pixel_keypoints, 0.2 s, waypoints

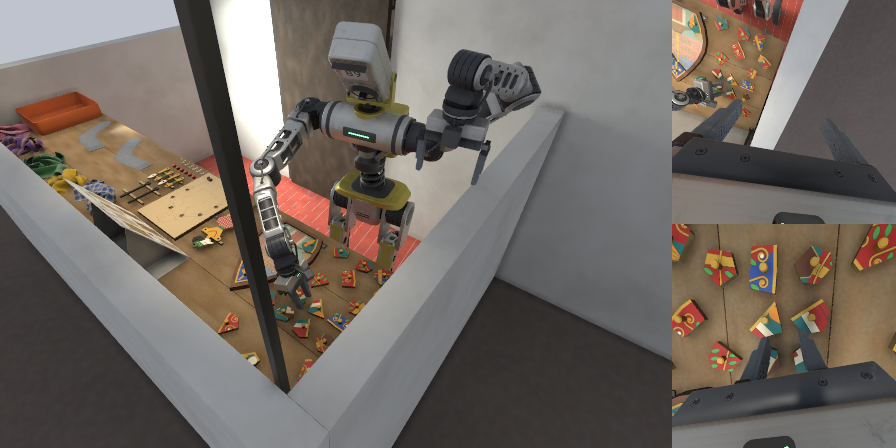R -98 228 1078, 28 80 54, -43 60 -67, 38. L 239 -115 768, 1 75 66, 87 32 -37, 110. Base. Camera 960, -1 -75 -66

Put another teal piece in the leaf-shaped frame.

R452579492472617480459635485 B500500500
